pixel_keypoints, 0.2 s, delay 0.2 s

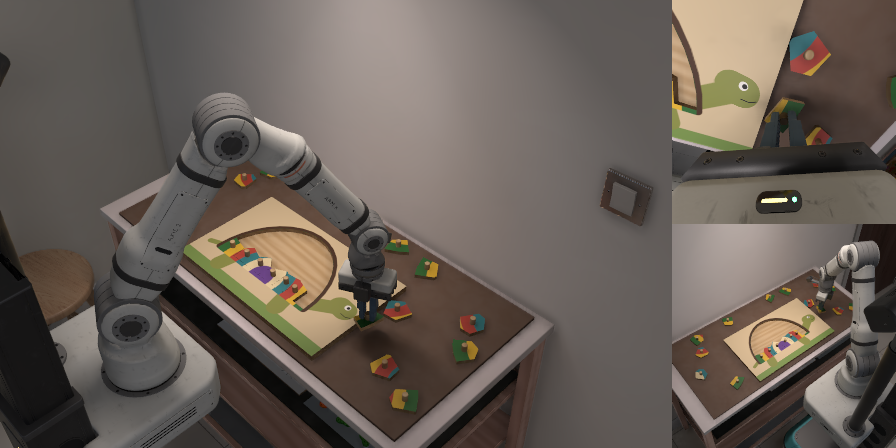R 67 187 1644, 3 77 64, 94 20 -29, 11. Base. Camera 2068, -3 -77 -64

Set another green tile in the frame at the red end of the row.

R489539525488601522497602525 B500500500
